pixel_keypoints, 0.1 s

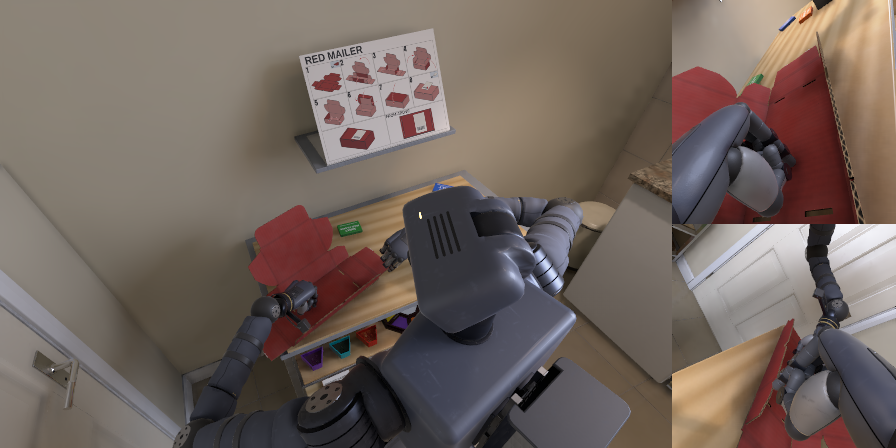R 162 131 1043, -35 66 67, -62 37 -69, 0, tips 21 44 80, 17 48 125, 6 44 74, -10 40 66, -22 38 60. L -70 246 1079, 22 53 82, -51 78 -37, 0, tips 21 -44 80, 17 -47 124, 6 -44 74, -10 -40 66, -22 -39 59. Base. Camera 940, -7 -73 -69

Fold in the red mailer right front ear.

R571532515553566514550571514t500500500i500500500m500499500r500500500l500500501 L466600510475626508478618508t500500499i499495502m500500500r500500501l500500501 B500500500
